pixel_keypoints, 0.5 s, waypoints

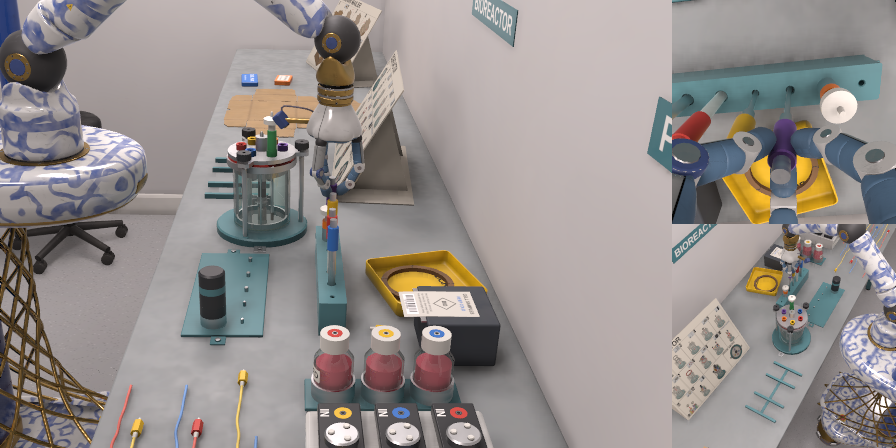R -7 -64 1320, -4 91 40, 55 -32 77, 12, tips 0 -15 146, 11 7 146, -12 6 146. Base. Camera 668, 3 -91 -41

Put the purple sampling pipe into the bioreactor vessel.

R500251475493359479501355472t500515492i482489488m518490488 B500500500
